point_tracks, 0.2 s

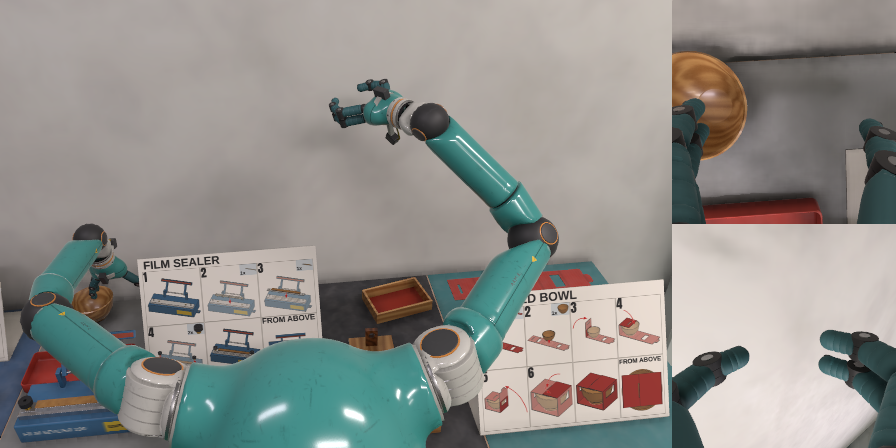R 26 -273 1285, -64 -35 68, -71 61 -35, 56, tips 0 -37 135, 12 36 136, -12 36 136. L -563 176 1581, 3 60 80, 100 -2 -3, 126, tips 0 75 145, 12 -74 147, -12 -74 147. Base. Camera 1094, -3 -84 -55
0: (386.1, 108.0, 1.204)
1: (359.2, 86.1, 1.299)
2: (334.4, 105.0, 1.272)
3: (0.000, -0.037, 0.135)
4: (0.012, 0.036, 0.136)
5: (-0.012, 0.036, 0.136)
10: (105.7, 264.9, 1.486)
11: (148.6, 289.4, 1.579)
12: (93.7, 290.3, 1.583)
13: (0.000, 0.075, 0.145)
14: (0.012, -0.074, 0.147)
15: (-0.012, -0.074, 0.147)
base: (0.000, 0.000, 0.000)

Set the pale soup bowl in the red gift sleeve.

0: (386.2, 108.0, 1.204)
1: (359.4, 86.1, 1.299)
2: (334.4, 105.1, 1.272)
3: (0.000, -0.037, 0.136)
10: (105.7, 264.7, 1.486)
11: (148.6, 289.4, 1.579)
12: (93.7, 290.1, 1.583)
